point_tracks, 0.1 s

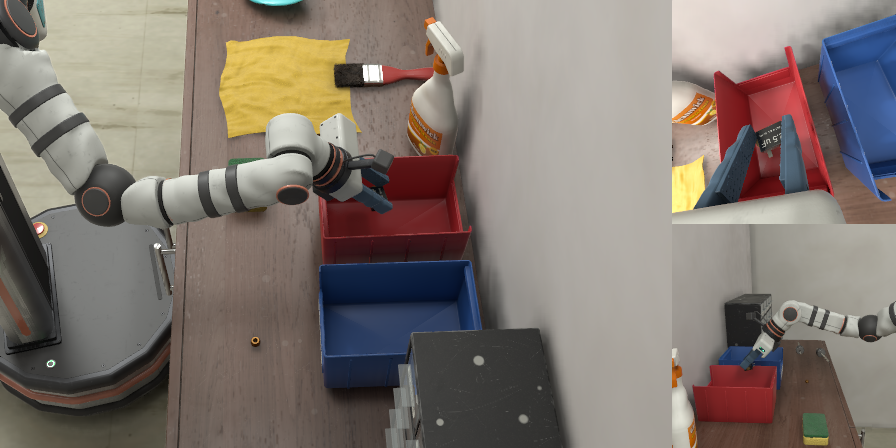R 70 -32 1382, 64 38 67, 7 83 -55, 38. Camera 2091, 3 -55 -83
0: (330.5, 168.9, 1.302)
1: (379.2, 186.4, 1.398)
2: (383.0, 217.8, 1.366)

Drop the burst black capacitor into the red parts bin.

0: (339.7, 173.0, 1.323)
1: (381.8, 195.3, 1.421)
2: (384.9, 221.2, 1.394)
